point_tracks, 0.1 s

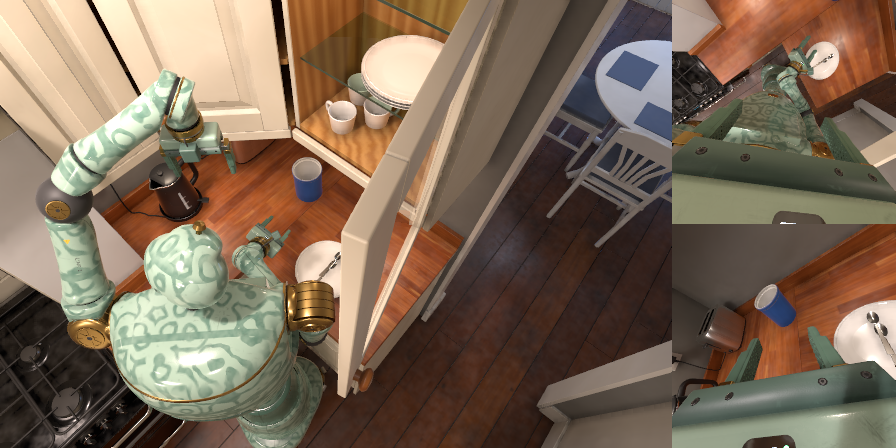R -196 8 1409, 34 -48 81, 76 64 6, 65. L -289 -122 909, 0 50 86, 100 -6 3, 110. Camera 1503, 0 -50 -86
0: (260.6, 243.6, 1.311)
1: (268.0, 217.4, 1.406)
2: (287.2, 233.3, 1.411)
10: (187.3, 129.9, 0.805)
11: (233.9, 166.2, 0.911)
12: (174.5, 169.6, 0.906)

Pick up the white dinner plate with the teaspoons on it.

0: (260.1, 247.6, 1.318)
1: (271.0, 226.2, 1.419)
2: (284.5, 235.6, 1.416)
10: (187.3, 130.0, 0.805)
11: (233.9, 166.2, 0.911)
12: (174.5, 169.7, 0.907)
